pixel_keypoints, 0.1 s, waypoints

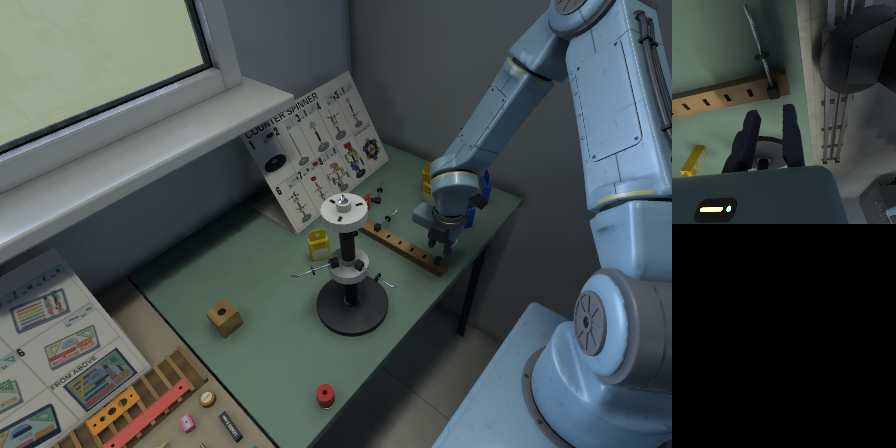R 241 54 867, 10 72 68, 72 41 -55, 27. Base. Camera 738, -8 -72 -69

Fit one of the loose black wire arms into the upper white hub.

R612481516597534514616548515
